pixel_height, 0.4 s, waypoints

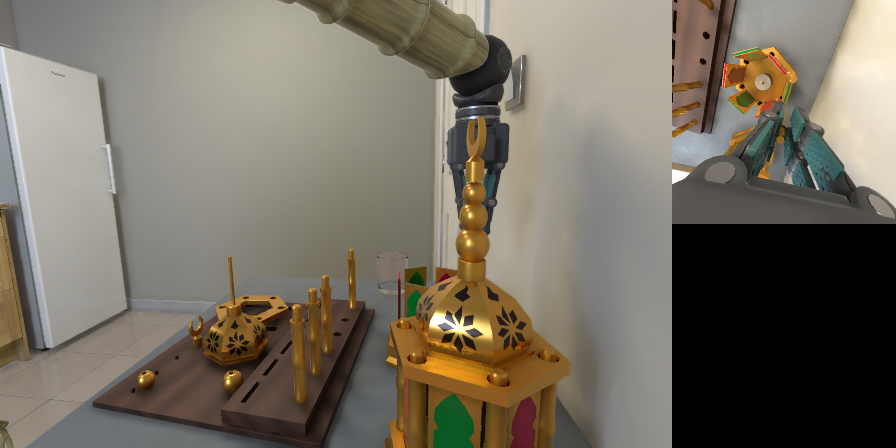R 217 91 553, 0 100 0, 98 0 -18, 12. Base. Camera 334, 0 16 99, 100 3 0

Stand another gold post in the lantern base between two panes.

R472253189500501501497 B500500501
